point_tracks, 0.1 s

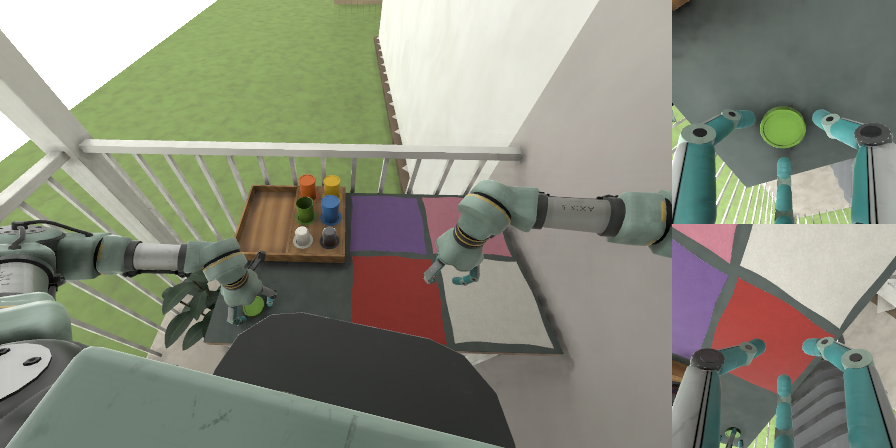R 259 118 614, 0 62 79, -5 78 -62, 49, tips 0 -33 147, 28 16 146, -28 17 146. L -228 218 693, 0 62 78, 100 -7 6, 73, tips 0 45 147, 38 -23 146, -38 -22 146. Base. Head 12 52. Camera 705, 0 -62 -79
0: (461.2, 244.5, 0.520)
1: (438.9, 259.4, 0.635)
2: (445.0, 285.3, 0.593)
3: (0.000, -0.033, 0.147)
4: (0.028, 0.016, 0.146)
5: (-0.028, 0.017, 0.146)
10: (238.6, 283.5, 0.599)
11: (268.7, 301.1, 0.696)
12: (234.1, 304.3, 0.690)
13: (0.000, 0.045, 0.147)
14: (0.038, -0.023, 0.146)
15: (-0.038, -0.022, 0.146)
base: (0.000, 0.000, 0.000)
head: (0.201, 0.901)

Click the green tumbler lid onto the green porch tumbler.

0: (461.3, 244.5, 0.520)
1: (438.9, 259.3, 0.636)
2: (445.1, 285.5, 0.592)
4: (0.029, 0.017, 0.146)
5: (-0.029, 0.017, 0.146)
10: (238.9, 285.0, 0.603)
11: (269.2, 301.9, 0.700)
12: (234.9, 305.2, 0.695)
14: (0.038, -0.022, 0.146)
base: (0.000, 0.000, 0.001)
head: (0.203, 0.901)
